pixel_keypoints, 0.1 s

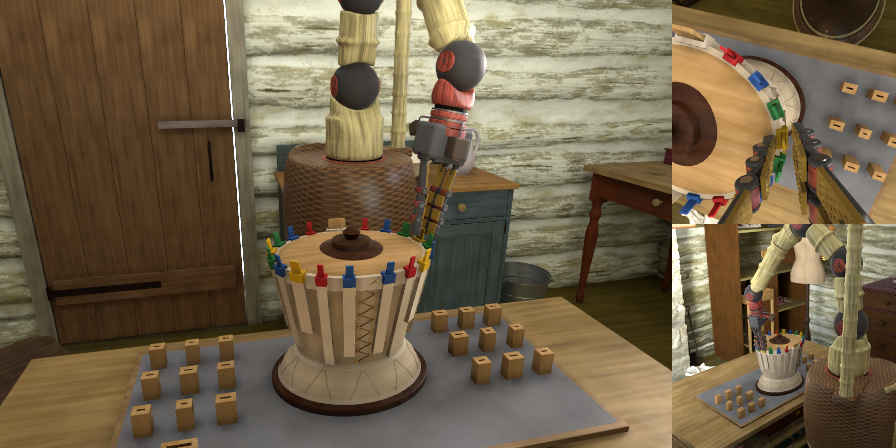R 158 0 836, -18 95 24, 85 4 52, 18. Base. Camera 551, 0 -95 -32

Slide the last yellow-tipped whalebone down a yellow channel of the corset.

R602393497577490495595491498 B500500500
